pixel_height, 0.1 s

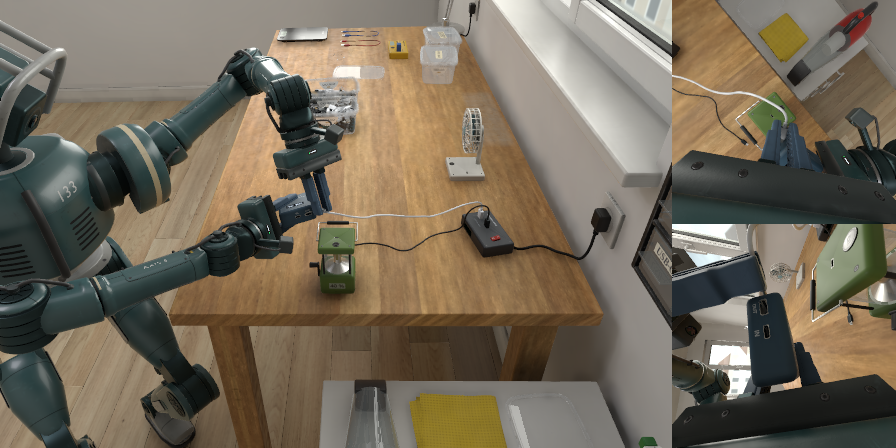R -105 609 870, 53 14 83, 23 93 -30, 30. L -45 566 809, 23 93 -30, -81 1 -59, 10. Camera 761, -2 60 80, 100 3 0

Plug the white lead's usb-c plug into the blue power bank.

R292206152500500500470 L327201192500501500490
